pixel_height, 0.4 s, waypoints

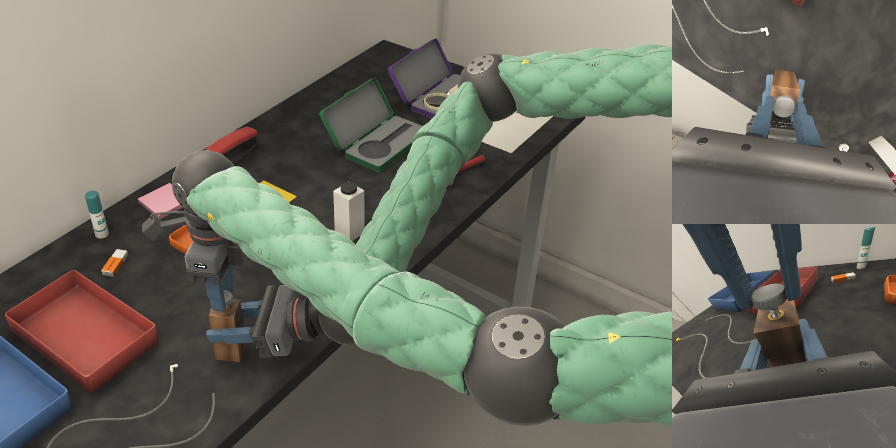R -206 924 898, -97 22 14, 15 0 99, 40. L -194 858 897, 0 100 0, 22 0 97, 29. Camera 986, -2 63 78, 100 3 0

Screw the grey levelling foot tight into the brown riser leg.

R219323062500500501490 L221293127500548500515
